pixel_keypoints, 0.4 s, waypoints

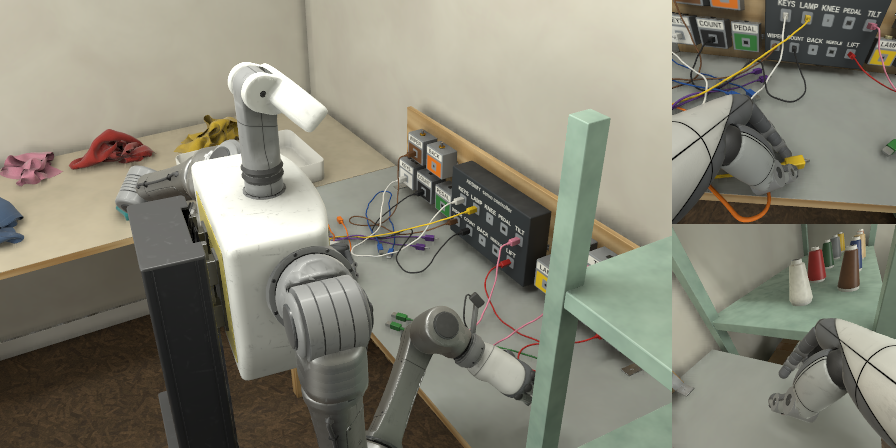R 378 299 1396, 62 38 69, 56 40 -72, 12, tips 15 31 134, 17 71 135, 7 47 80, -11 43 71. L 37 149 1879, 48 88 0, -71 39 -59, 1, tips 16 -37 134, 17 -61 135, 7 -47 79, -11 -43 70. Base. Camera 1916, -4 -86 -52

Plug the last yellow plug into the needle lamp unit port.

R668710500689725501704741498t500500499i500500501m500500500r500500499 L490517498510580499514576497t504464483i507535481m500500495r500500496
